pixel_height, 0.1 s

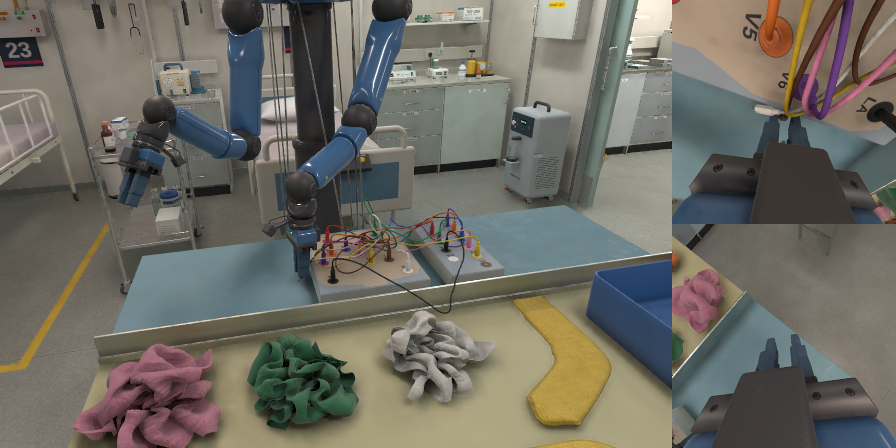R -496 376 972, -30 80 -52, -86 0 50, 21. L -109 594 1001, -5 100 -3, 39 -1 -92, 17. Base. Camera 630, -1 42 91, 100 3 0

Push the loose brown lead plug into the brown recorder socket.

R128199254 L301268036500500500483 B500500500
